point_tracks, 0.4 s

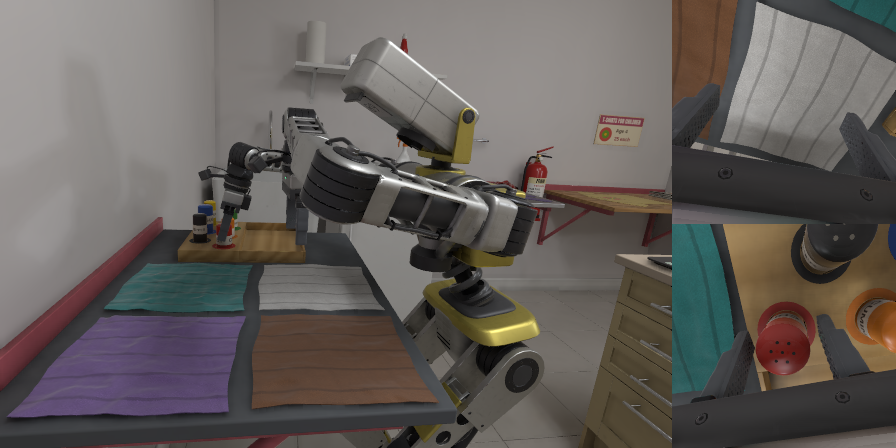R -296 23 1030, -31 93 18, -20 -25 95, 58. L -82 13 798, -7 97 25, -26 -25 93, 110. Base. Camera 363, 6 -97 -25
0: (234.4, 188.3, 1.008)
1: (221.1, 235.9, 0.993)
2: (223.2, 227.7, 1.067)
10: (297.2, 170.3, 0.769)
11: (289.7, 221.2, 0.859)
12: (300.6, 238.5, 0.738)
base: (0.000, 0.000, 0.000)

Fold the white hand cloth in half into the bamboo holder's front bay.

0: (234.5, 177.4, 1.001)
1: (221.1, 225.1, 0.986)
2: (223.2, 217.6, 1.060)
